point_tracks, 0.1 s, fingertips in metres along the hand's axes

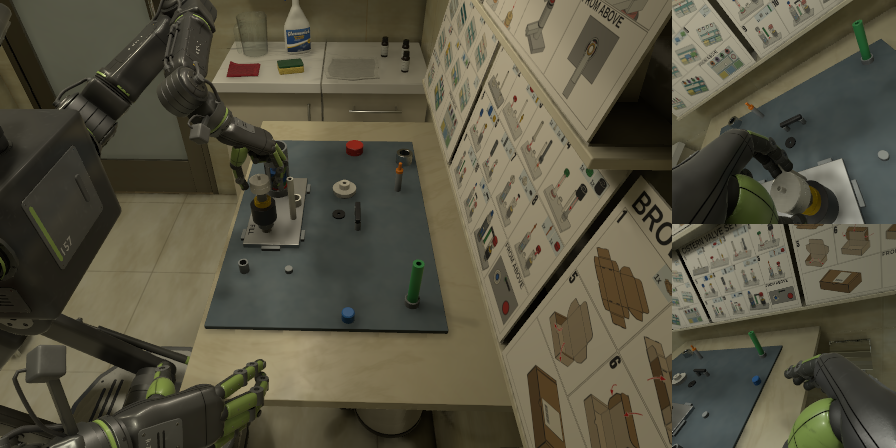R -154 180 539, 1 -12 99, 100 2 -1, 96, tips 15 -12 123, 21 106 124, 4 106 125, -13 107 122, -28 104 102. L -152 -85 876, 0 74 67, -97 17 -19, 45, tips 15 -17 125, 24 -77 125, 6 -77 125, -10 -40 66, -21 -39 60. Base. Camera 674, 0 -74 -67
0: (173.4, 426.6, 0.420)
1: (163.2, 368.7, 0.539)
2: (257.2, 370.5, 0.538)
3 thumb: (0.015, -0.012, 0.123)
4 index: (0.021, 0.106, 0.124)
5 middle: (0.004, 0.106, 0.125)
6 ring: (-0.013, 0.107, 0.122)
7 little: (-0.028, 0.104, 0.102)
10: (251.2, 127.0, 0.796)
11: (242.7, 183.0, 0.870)
12: (275.3, 177.9, 0.882)
13 thumb: (0.015, -0.017, 0.125)
14 index: (0.024, -0.077, 0.125)
15 middle: (0.006, -0.077, 0.125)
16 ring: (-0.010, -0.040, 0.066)
17 little: (-0.021, -0.039, 0.060)
base: (0.000, 0.000, 0.000)

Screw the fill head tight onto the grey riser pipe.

0: (173.2, 427.4, 0.419)
1: (163.0, 369.3, 0.539)
2: (257.1, 371.1, 0.538)
10: (251.4, 126.8, 0.795)
11: (247.5, 185.9, 0.862)
12: (270.6, 175.0, 0.889)
13 thumb: (0.015, -0.022, 0.125)
14 index: (0.024, -0.072, 0.125)
15 middle: (0.006, -0.072, 0.125)
16 ring: (-0.010, -0.040, 0.065)
